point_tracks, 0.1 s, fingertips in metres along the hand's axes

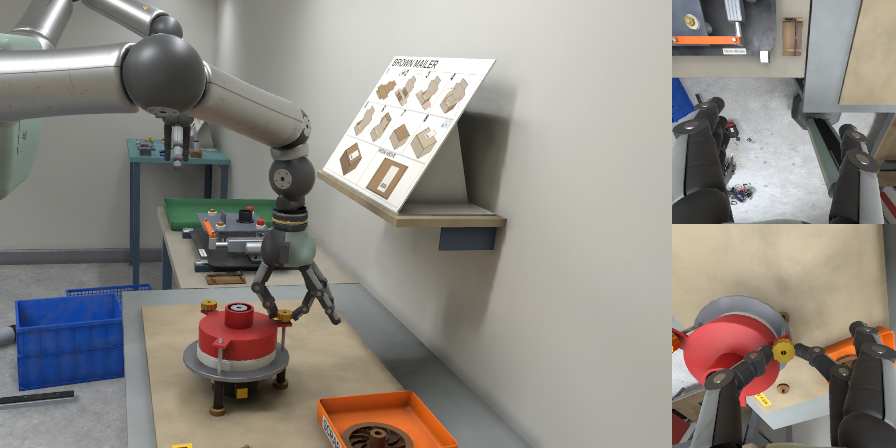R -87 148 1133, -7 97 23, 100 8 -4, 21, tips 0 -20 145, 23 79 145, 0 18 146, -23 89 140. L -395 -160 1637, -8 97 23, 24 24 -94, 126, tips 0 76 145, 23 -74 147, 0 -74 147, -23 -74 147. Base. Camera 572, 8 -97 -23
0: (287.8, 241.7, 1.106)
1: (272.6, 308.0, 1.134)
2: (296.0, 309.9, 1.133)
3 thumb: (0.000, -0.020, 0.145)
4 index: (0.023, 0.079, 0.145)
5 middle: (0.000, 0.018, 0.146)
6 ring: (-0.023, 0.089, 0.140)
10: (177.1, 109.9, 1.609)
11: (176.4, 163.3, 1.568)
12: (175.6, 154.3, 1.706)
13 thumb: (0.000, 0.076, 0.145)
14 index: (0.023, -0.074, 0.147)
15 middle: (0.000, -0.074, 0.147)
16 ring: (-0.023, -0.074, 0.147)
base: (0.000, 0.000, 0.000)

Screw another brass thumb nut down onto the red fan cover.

0: (287.9, 241.7, 1.105)
1: (272.3, 308.4, 1.132)
2: (296.6, 309.6, 1.134)
3 thumb: (0.000, -0.021, 0.145)
4 index: (0.023, 0.083, 0.143)
5 middle: (0.000, 0.019, 0.146)
6 ring: (-0.023, 0.089, 0.141)
10: (177.0, 109.9, 1.609)
11: (176.4, 163.3, 1.568)
12: (175.6, 154.3, 1.706)
